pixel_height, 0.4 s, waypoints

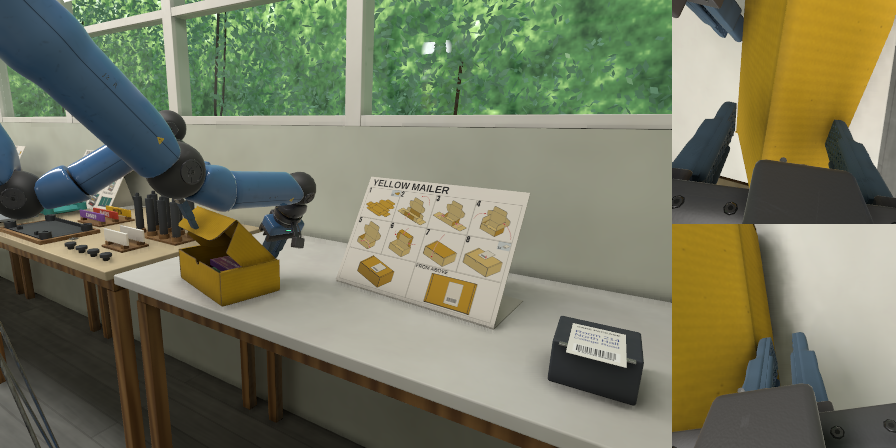R -170 326 1067, -39 82 41, 76 3 65, 16. L -307 217 1018, 28 93 24, -71 37 -60, 80. Base. Camera 405, 0 23 97, 100 -1 0

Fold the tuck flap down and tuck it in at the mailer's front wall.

R269251079500500500500 L213228150506500494486 B500500500
